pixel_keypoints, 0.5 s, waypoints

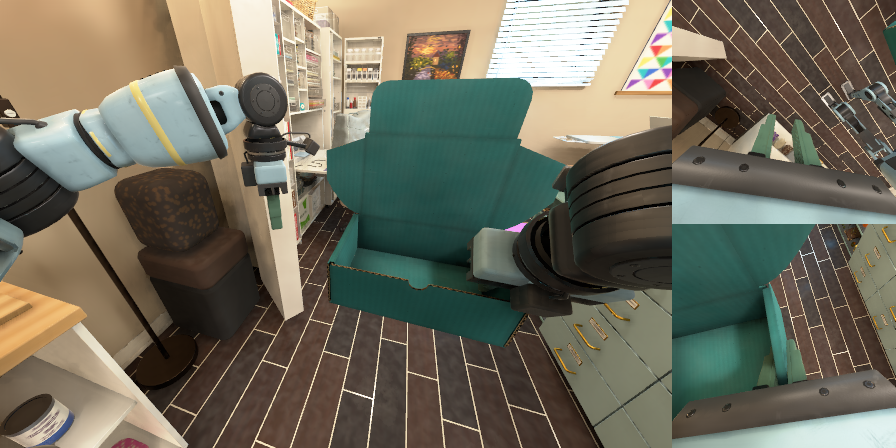R 217 84 309, 18 43 88, 95 15 -26, 9. L -121 -10 449, -2 87 50, 32 48 -82, 24. Base. Head 18 30. Camera 1238, 0 -87 -50

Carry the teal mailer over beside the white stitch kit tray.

R714550498647586495663591503 L431401499 B641498488
